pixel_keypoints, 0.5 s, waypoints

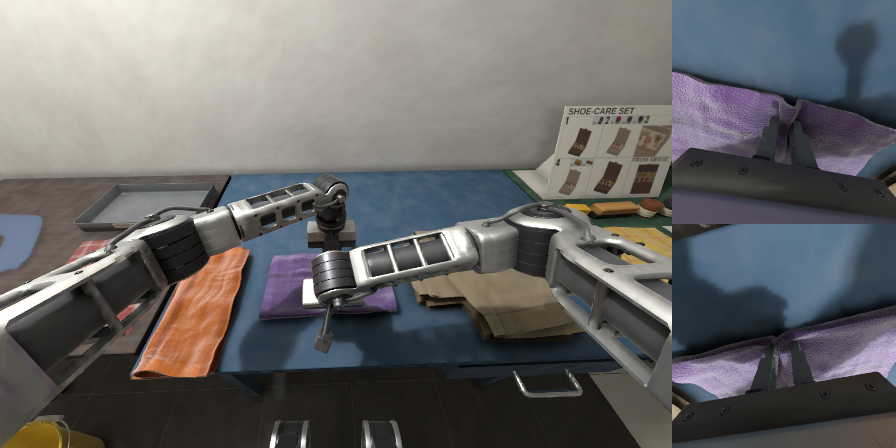R -6 179 509, -1 50 87, -100 3 -3, 18. L -9 103 586, 1 82 58, 100 -4 3, 17. Base. Head 0 45. Camera 1287, 0 -71 -71

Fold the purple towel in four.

R497598503503616502491616503 L494502503500557502490558502 B499500500 E500500
